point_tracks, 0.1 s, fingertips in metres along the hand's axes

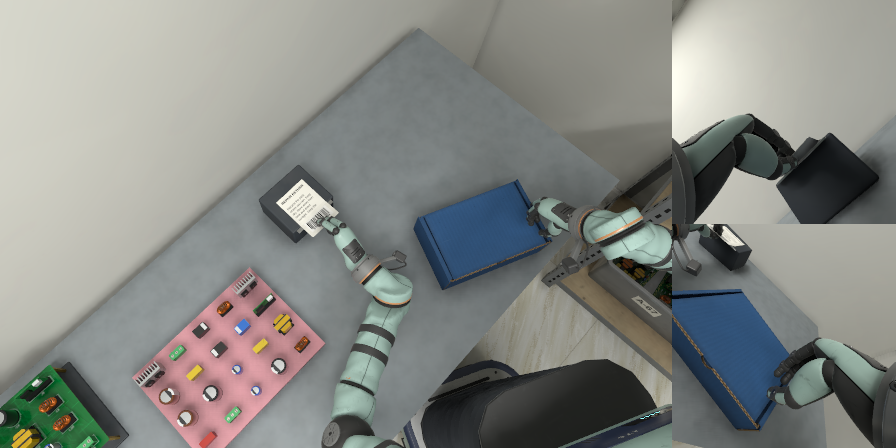R 396 5 1014, 2 35 94, -51 -80 31, 14, tips 13 26 105, 18 53 106, 3 52 106. L -23 -1 1073, -61 -40 68, 36 63 69, 0, tips 13 -34 104, 17 -44 104, 4 -44 106. Base. Camera 1096, 0 -33 -94
0: (561.1, 201.7, 0.901)
1: (542.8, 232.3, 1.008)
2: (531.9, 218.4, 1.019)
3 thumb: (0.013, 0.026, 0.105)
4 index: (0.018, 0.053, 0.106)
5 middle: (0.003, 0.052, 0.106)
10: (361.0, 248.0, 0.991)
11: (325.6, 225.6, 1.080)
12: (322.0, 219.6, 1.066)
13 thumb: (0.013, -0.034, 0.104)
14 index: (0.017, -0.044, 0.104)
15 middle: (0.004, -0.044, 0.106)
base: (0.000, 0.000, 0.000)

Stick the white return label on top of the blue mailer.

0: (557.7, 188.3, 0.904)
1: (542.6, 219.8, 1.011)
2: (529.2, 208.2, 1.021)
10: (372.1, 252.8, 0.953)
11: (334.5, 229.2, 1.042)
12: (330.8, 222.9, 1.028)
13 thumb: (0.014, -0.042, 0.101)
14 index: (0.017, -0.039, 0.102)
15 middle: (0.004, -0.038, 0.103)
